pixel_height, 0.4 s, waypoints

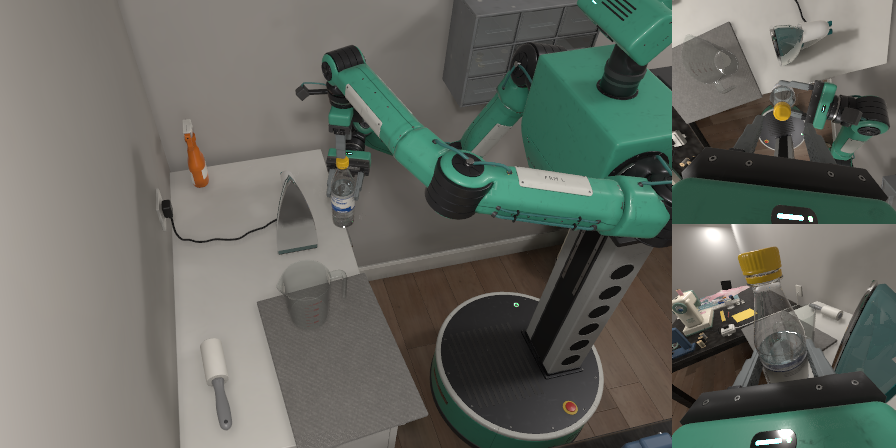R 3 1018 1028, -18 25 -95, -98 1 18, 59. L 7 860 1034, 0 100 0, 20 0 98, 59. Camera 1237, -1 74 67, 100 1 0

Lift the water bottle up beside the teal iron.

R342192219500500500493 L341155343500500500489
